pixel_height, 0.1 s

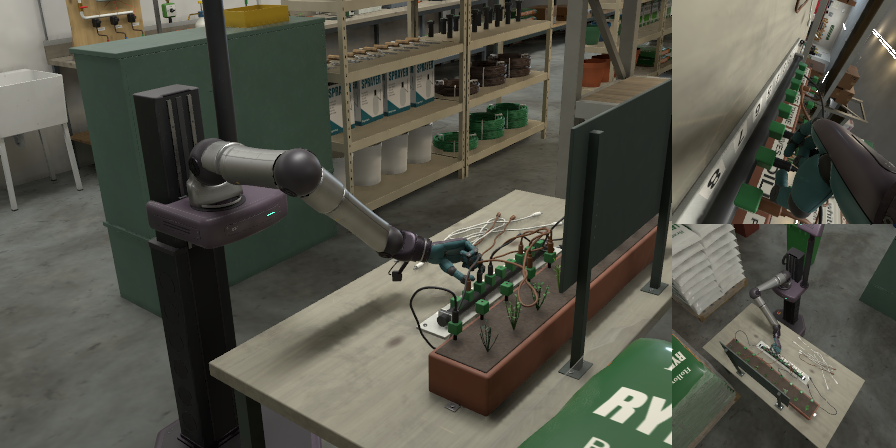R 303 774 1508, 67 36 -64, 70 -4 71, 9, tips 17 30 107, 18 64 108, 7 43 74, -10 41 64, -22 40 57. Base. Camera 845, -2 38 93, 100 6 0

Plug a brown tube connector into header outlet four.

R470271077500500500501t500500500i500499500m500500501r500500502l500500500 B500500500
